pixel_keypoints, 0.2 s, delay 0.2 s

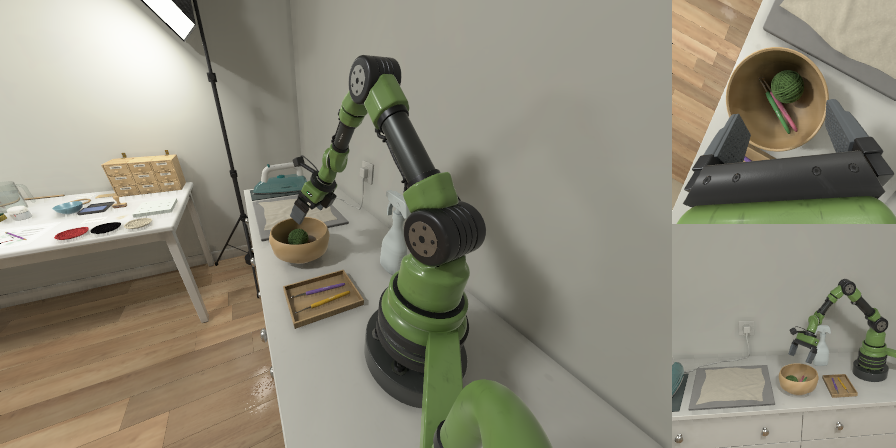R -80 -41 650, -44 63 64, 50 -42 76, 94. Camera 433, 0 -88 -48

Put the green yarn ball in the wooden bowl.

R493413458463474460486454465
